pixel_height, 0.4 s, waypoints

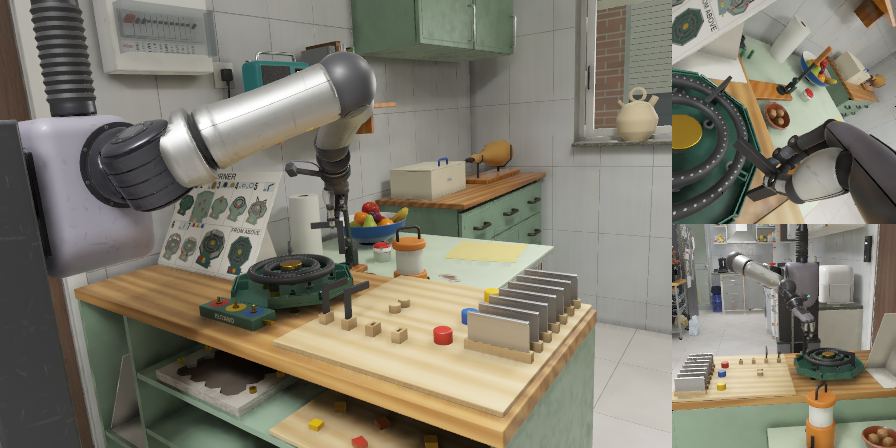R -25 223 1115, -8 100 -1, 14 2 99, 1, tips 12 32 105, 20 45 106, 5 46 105, -8 36 47. Base. Camera 390, -2 20 98, 100 8 0

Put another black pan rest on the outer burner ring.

R329231141499474501499t502515495i498492497m499493496r500500500 B500500500
